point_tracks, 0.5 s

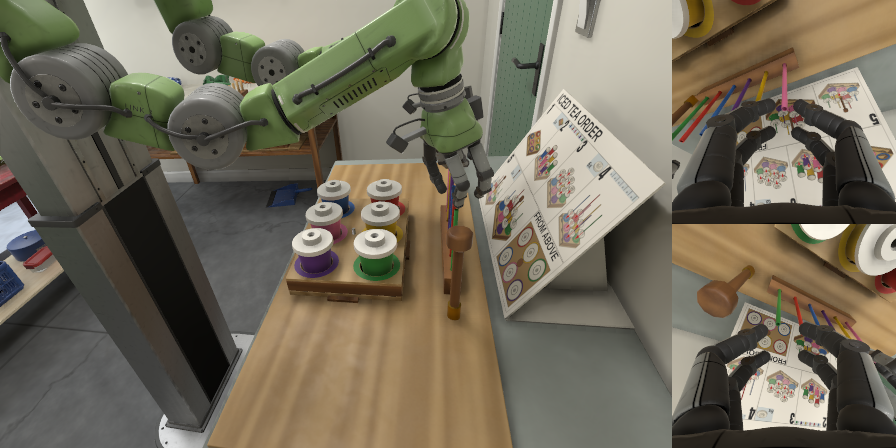R 199 -58 597, 34 74 58, -27 -52 81, 34, tips 18 -25 146, 18 25 147, -18 25 147, -18 -25 147. L 251 -136 757, 33 86 40, 58 -52 63, 19, tips 18 18 147, 18 -17 147, -18 -17 146, -18 17 146. Base. Camera 524, -12 -82 -55
0: (445.8, 120.1, 0.527)
1: (467.9, 194.6, 0.575)
2: (449.8, 180.0, 0.618)
3: (0.018, -0.025, 0.146)
4: (0.018, 0.025, 0.147)
5: (-0.018, 0.025, 0.147)
6: (-0.018, -0.025, 0.147)
10: (445.4, 98.5, 0.709)
11: (461.3, 152.8, 0.769)
12: (454.3, 160.5, 0.745)
13: (0.018, 0.018, 0.147)
14: (0.018, -0.017, 0.147)
15: (-0.018, -0.017, 0.146)
16: (-0.018, 0.017, 0.146)
base: (0.000, 0.000, 0.000)

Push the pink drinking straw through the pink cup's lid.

0: (450.9, 141.8, 0.540)
1: (473.8, 212.5, 0.587)
2: (456.2, 197.0, 0.631)
3: (0.018, -0.024, 0.146)
4: (0.018, 0.025, 0.146)
6: (-0.018, -0.026, 0.147)
10: (445.2, 98.4, 0.710)
11: (461.0, 152.8, 0.769)
12: (454.2, 160.3, 0.745)
13: (0.019, 0.017, 0.147)
14: (0.018, -0.018, 0.147)
15: (-0.018, -0.017, 0.147)
16: (-0.018, 0.018, 0.146)
